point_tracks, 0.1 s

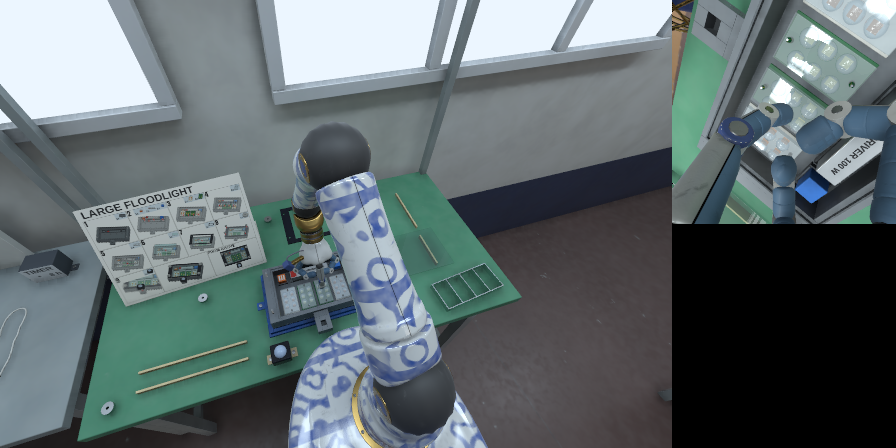R -43 171 813, 12 89 44, -26 -40 88, 9, tips 0 0 147, 16 10 108, -16 9 108. Base. Camera 1605, 0 -64 -77
0: (313.5, 247.1, 0.760)
1: (321.2, 286.0, 0.800)
2: (319.0, 280.0, 0.826)
3: (0.000, 0.000, 0.147)
4: (0.016, 0.010, 0.108)
5: (-0.016, 0.009, 0.108)
base: (0.000, 0.000, 0.000)

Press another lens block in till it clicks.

0: (315.2, 248.3, 0.768)
1: (322.8, 286.7, 0.808)
2: (320.6, 280.8, 0.833)
